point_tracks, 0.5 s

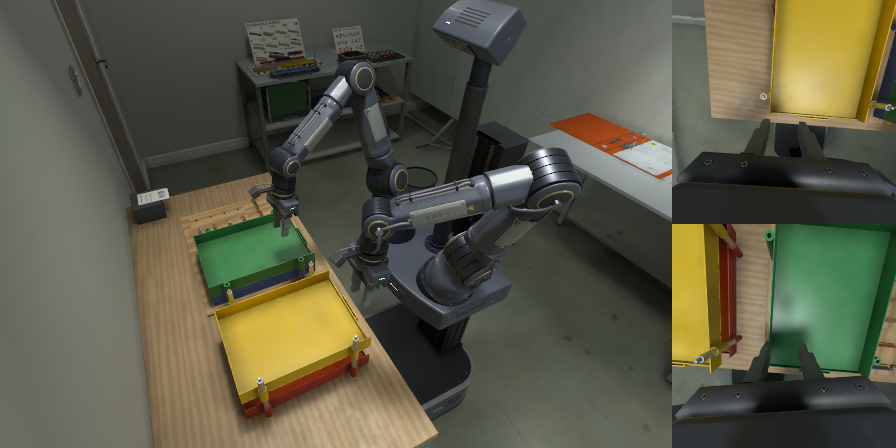R -169 13 1166, -13 81 57, -59 -53 62, 40. L 58 166 896, -12 79 60, -44 -58 68, 40. Base. Camera 977, 0 -76 -65
0: (281.9, 193.7, 1.098)
1: (284.8, 232.4, 1.148)
2: (275.1, 222.1, 1.185)
10: (368.5, 255.7, 0.824)
11: (353.5, 284.7, 0.916)
12: (365.8, 302.7, 0.875)
base: (0.000, 0.000, 0.000)

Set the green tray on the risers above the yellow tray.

0: (261.6, 184.2, 1.185)
1: (264.5, 220.5, 1.236)
2: (257.6, 210.7, 1.275)
10: (329.4, 239.9, 0.909)
11: (319.1, 267.7, 1.001)
12: (328.8, 283.4, 0.961)
